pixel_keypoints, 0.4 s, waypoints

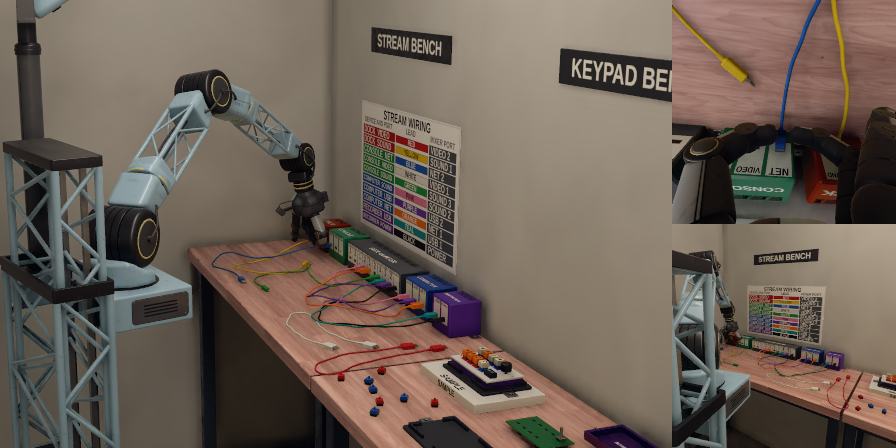R -56 62 3158, 21 93 30, -39 -20 90, 14, tips 0 -20 158, 30 116 164, 0 17 161, -30 118 162. Base. Camera 818, 1 -97 -23

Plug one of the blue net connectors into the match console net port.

R473474500482531501479527499t500500500i500506495m500500500r500505496 B500500500
